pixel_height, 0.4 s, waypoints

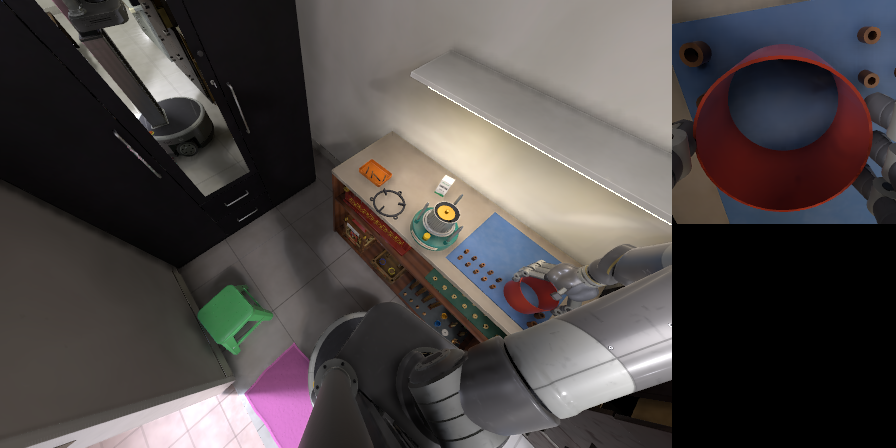R 709 809 174, 0 100 0, -45 0 89, 122, tips 0 -75 177, 30 65 179, 0 71 178, -30 65 178. Base. Camera 906, 0 88 48, 100 0 0

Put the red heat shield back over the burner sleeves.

R542281147500500500485t500513501i500494500m500490501r500491500 B501500500
